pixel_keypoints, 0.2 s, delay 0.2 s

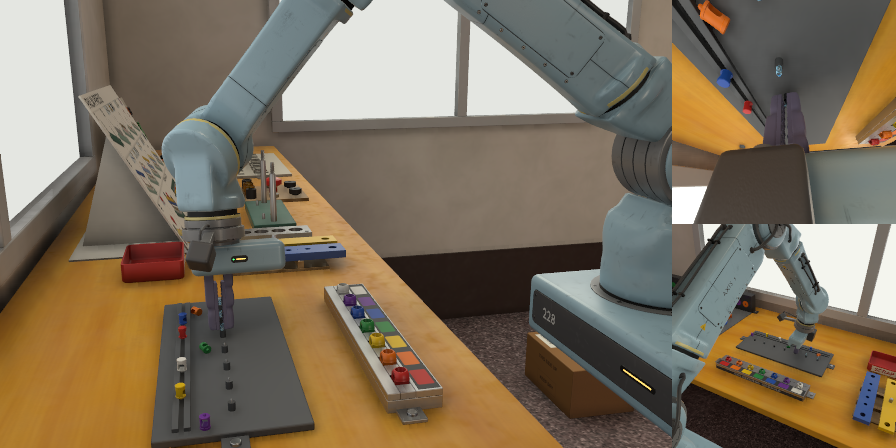R -134 108 771, 5 99 9, 97 -7 24, 4. Base. Camera 321, -1 -97 -24

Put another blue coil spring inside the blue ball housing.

R402456502400611503417609502 B500500500
